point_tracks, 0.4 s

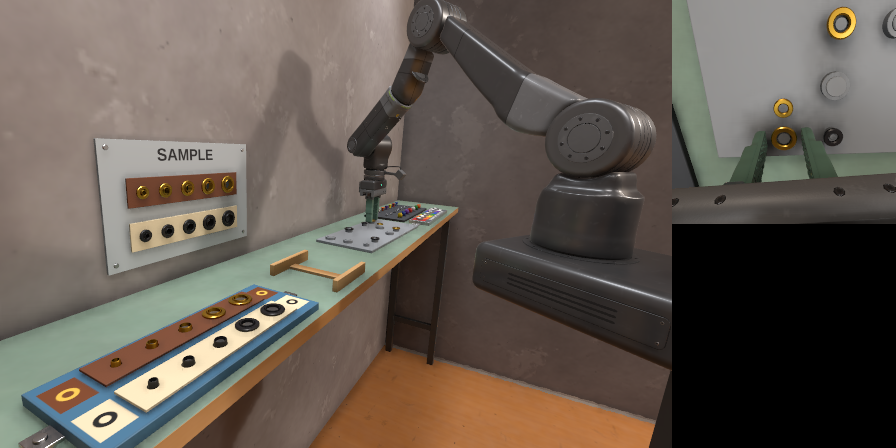R 116 -22 1127, -5 98 22, -46 17 -87, 36. Base. Camera 244, 5 -98 -22
0: (373.4, 179.0, 1.101)
1: (374.0, 215.0, 1.151)
2: (367.5, 217.6, 1.102)
base: (0.000, 0.000, 0.000)

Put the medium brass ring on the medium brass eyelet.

0: (373.3, 179.2, 1.101)
1: (371.9, 216.0, 1.135)
2: (369.6, 216.9, 1.118)
